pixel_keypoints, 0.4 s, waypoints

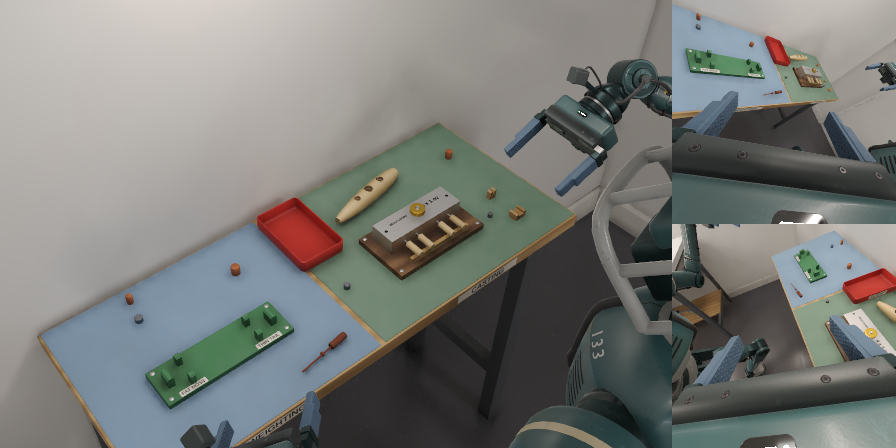R 324 -91 1254, -73 68 2, -51 -56 65, 110. L -83 239 958, 9 -38 92, 91 -36 -23, 110. Base. Camera 1087, 0 -72 -70

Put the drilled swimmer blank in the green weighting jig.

R753339500 L414874500 B528565477
